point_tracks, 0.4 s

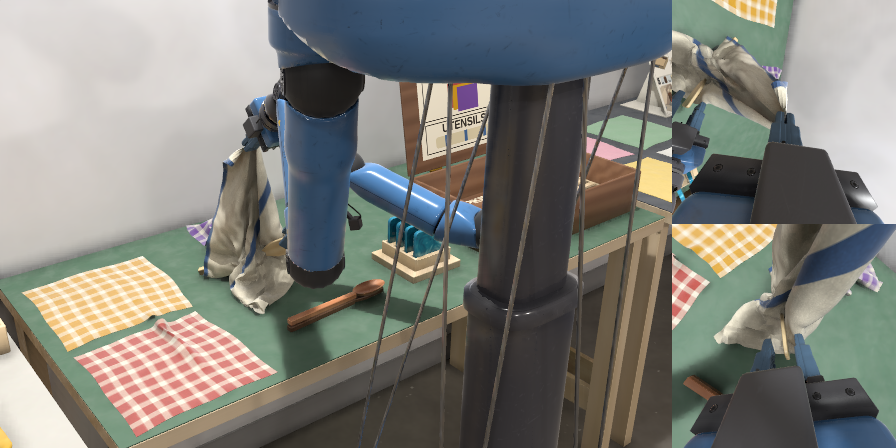R -100 28 1741, -54 61 58, 11 -63 77, 31. L -173 -163 1671, -44 32 84, -39 -91 15, 2. Base. Camera 1678, -1 -91 -42
0: (317.5, 200.7, 1.671)
1: (286.0, 244.1, 1.721)
2: (289.7, 228.6, 1.760)
10: (272.5, 117.1, 1.571)
11: (248.1, 137.8, 1.673)
12: (252.0, 147.5, 1.670)
base: (0.000, 0.000, 0.000)

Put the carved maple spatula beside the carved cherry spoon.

0: (312.2, 208.1, 1.685)
1: (281.1, 250.9, 1.736)
2: (284.8, 235.4, 1.775)
10: (272.5, 117.1, 1.571)
11: (248.0, 137.5, 1.673)
12: (252.2, 147.6, 1.669)
